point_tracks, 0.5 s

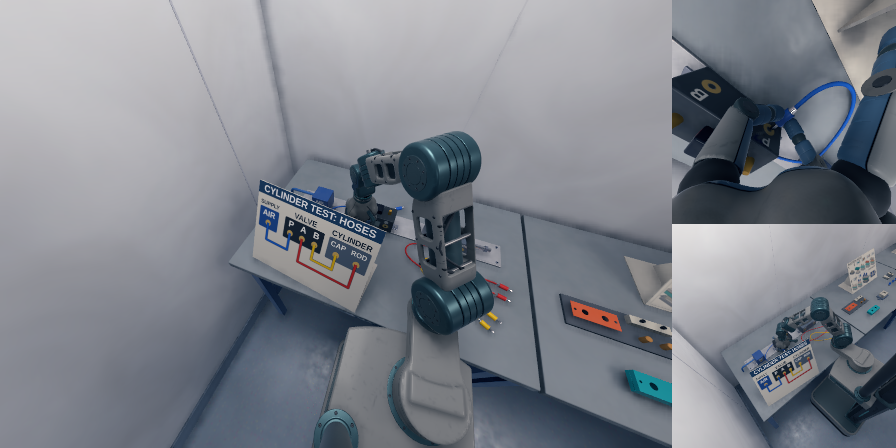R 91 -1 860, 3 55 84, -93 -29 23, 7, tips 0 -12 156, 126 0 135, 0 13 156, -123 0 138. Base. Camera 1544, 0 -60 -80
0: (360.7, 203.5, 0.760)
1: (362.0, 223.8, 0.857)
2: (355.3, 221.8, 0.863)
3: (0.000, -0.012, 0.156)
4: (0.126, 0.000, 0.135)
5: (0.000, 0.013, 0.156)
6: (-0.123, 0.000, 0.138)
base: (0.000, 0.000, 0.000)

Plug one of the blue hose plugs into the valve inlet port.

0: (360.5, 203.2, 0.770)
1: (360.9, 223.2, 0.868)
2: (356.0, 221.7, 0.872)
3: (0.000, 0.013, 0.140)
4: (0.127, 0.000, 0.135)
5: (0.000, -0.027, 0.123)
6: (-0.126, 0.000, 0.135)
